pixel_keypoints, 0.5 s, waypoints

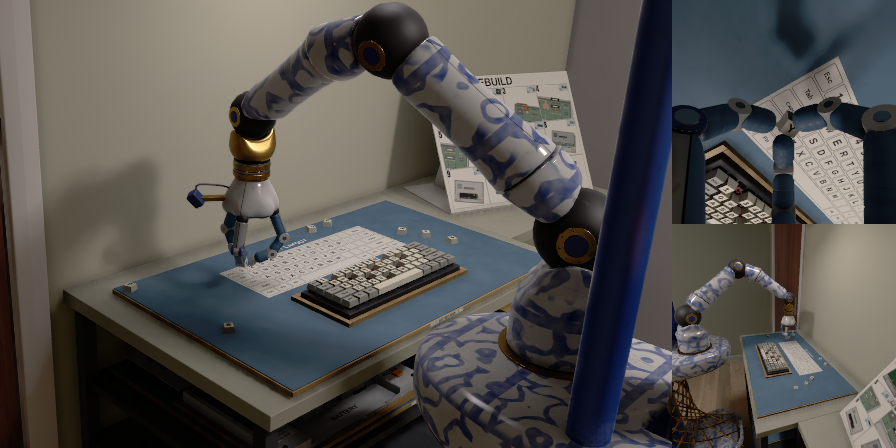R -145 63 1445, -6 93 36, 25 -33 91, 16, tips 0 -16 132, 15 8 132, -14 8 133. Base. Camera 635, 6 -93 -36

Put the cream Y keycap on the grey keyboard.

R509446509498552512509544506t500500500i498500499m502500499 B500500500
